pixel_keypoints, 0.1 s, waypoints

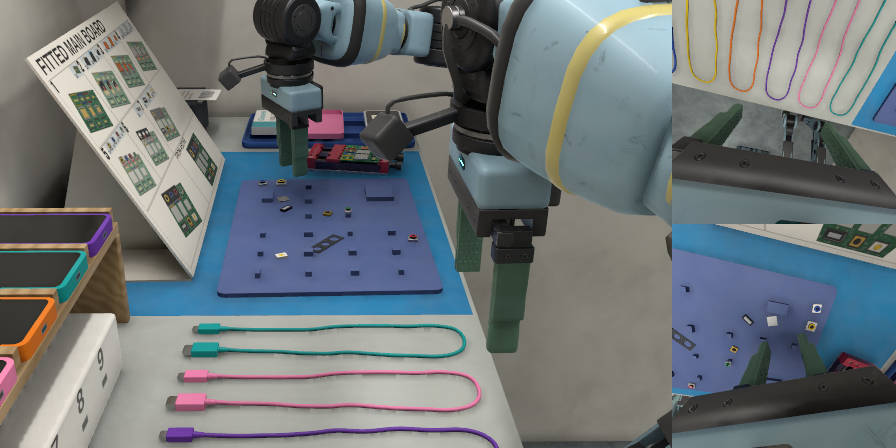R -63 -91 1096, 1 91 42, -45 -37 81, 39. L 114 53 573, 0 91 41, -4 -41 91, 110. Base. Camera 426, 0 -91 -41

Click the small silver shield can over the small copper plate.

R440303485449434483439414487 L659378500 B499500500
